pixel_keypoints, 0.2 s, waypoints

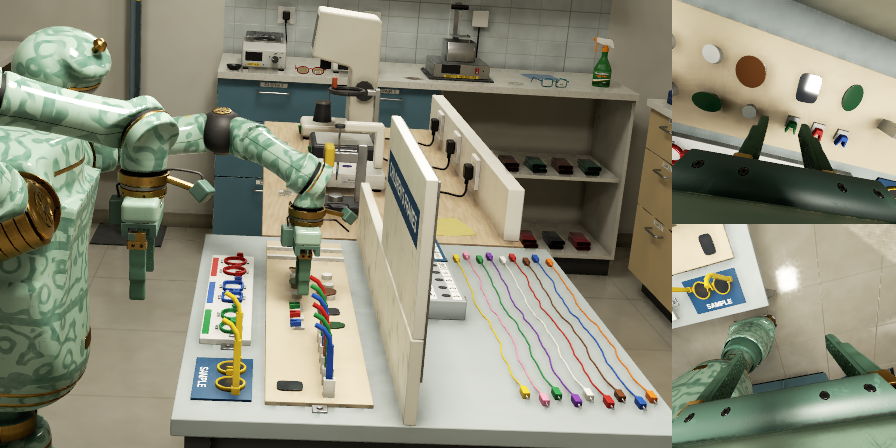R -271 73 1566, -6 96 28, 6 28 -96, 110. L -65 114 2122, -7 96 27, 12 28 -95, 42. Base. Camera 751, 6 -96 -28

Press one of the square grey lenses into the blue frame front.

R308453500311555500302600500 L491508494490607494485591495 B500500500
